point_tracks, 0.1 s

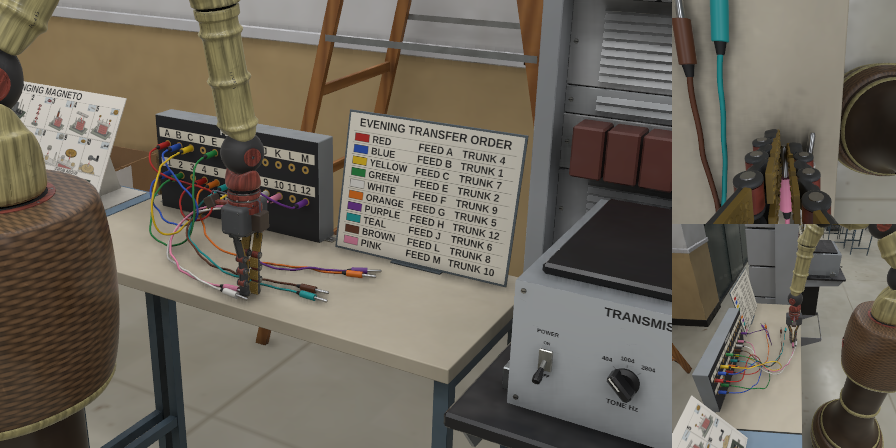R -178 123 1829, 0 93 37, -49 32 -81, 5. Base. Camera 803, -1 -93 -36
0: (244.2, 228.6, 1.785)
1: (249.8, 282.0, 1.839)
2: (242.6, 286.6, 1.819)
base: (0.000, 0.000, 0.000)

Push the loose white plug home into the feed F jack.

0: (244.2, 228.5, 1.785)
1: (249.0, 282.4, 1.837)
2: (243.4, 286.1, 1.821)
